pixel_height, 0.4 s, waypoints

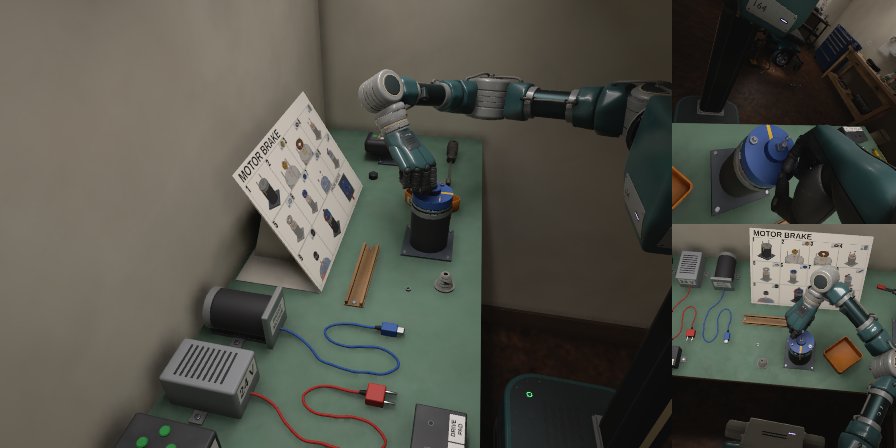R 149 542 841, 0 100 1, 58 1 -82, 0, tips 17 35 107, 18 57 108, 6 43 74, -10 40 66, -21 39 59. Base. Camera 682, -2 59 80, 100 4 0

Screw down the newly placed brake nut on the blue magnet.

R415190139500601501499t501505497i501495497m500501498r500500498l500500499 B500500500
